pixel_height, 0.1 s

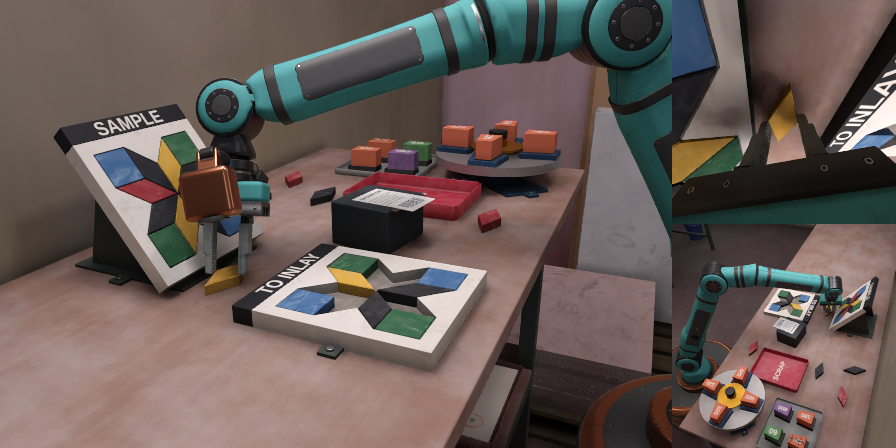R -168 340 788, -5 93 -35, 99 0 -15, 37. Camera 367, -1 34 94, 100 3 0

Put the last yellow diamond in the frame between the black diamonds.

R227260035500502500491
